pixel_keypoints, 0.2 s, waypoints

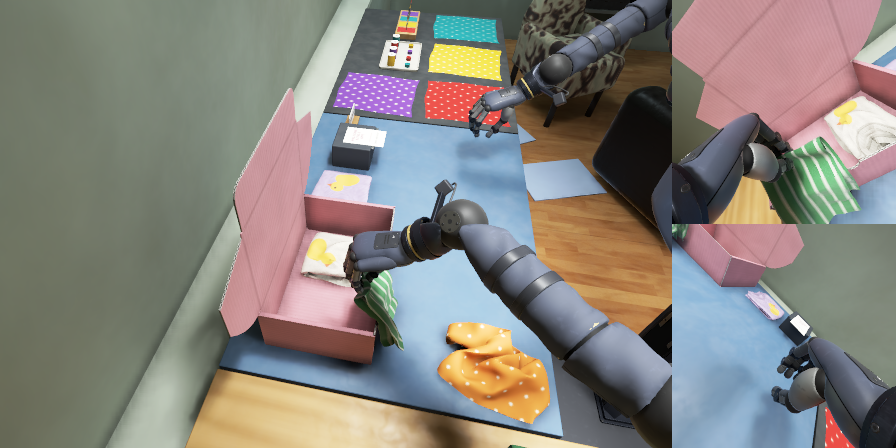R 403 -251 1148, -20 67 71, -98 -10 -19, 20, tips 15 29 124, 21 65 125, 4 64 125, -13 64 121, -28 67 109. L 50 89 756, -16 65 74, 97 26 -2, 0, tips 13 -36 125, 22 -52 126, 1 -50 126, -13 -48 122, -28 -49 109. Base. Camera 1588, -1 -68 -73

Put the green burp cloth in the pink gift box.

R666304500653364501637361499t500500500i500500500l500499500 L533518521522580519511576518t507459478i497525488m503512494r500501500l500500500 B500500500
